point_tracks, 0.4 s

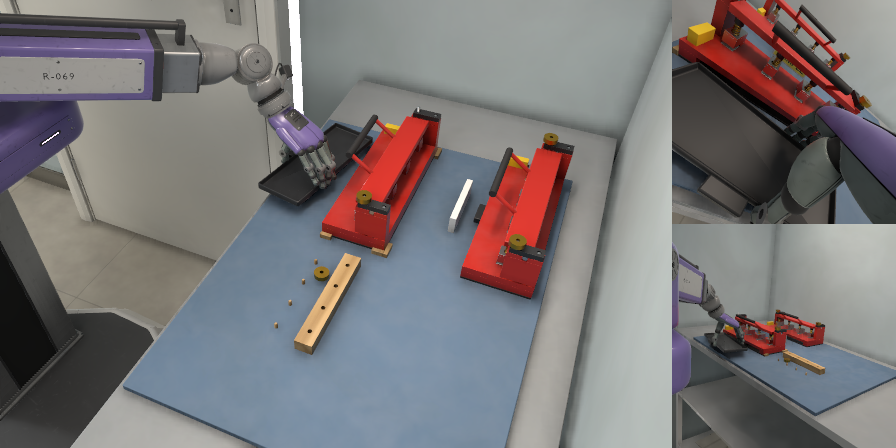R -55 -111 1232, -1 72 69, 85 37 -38, 93, tips 15 -8 122, 21 101 120, 4 100 123, -12 99 120, -28 95 102. Base. Camera 820, 0 -72 -69
0: (306.0, 115.9, 1.149)
1: (284.2, 157.3, 1.253)
2: (331.6, 176.6, 1.210)
3: (0.015, -0.008, 0.122)
4: (0.021, 0.101, 0.120)
5: (0.004, 0.100, 0.123)
6: (-0.012, 0.099, 0.120)
7: (-0.028, 0.095, 0.102)
base: (0.000, 0.000, 0.000)

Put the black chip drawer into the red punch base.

0: (306.6, 118.0, 1.153)
1: (288.3, 160.6, 1.255)
2: (329.3, 177.1, 1.217)
3: (0.014, 0.012, 0.124)
4: (0.021, 0.093, 0.122)
5: (0.004, 0.091, 0.123)
6: (-0.013, 0.096, 0.120)
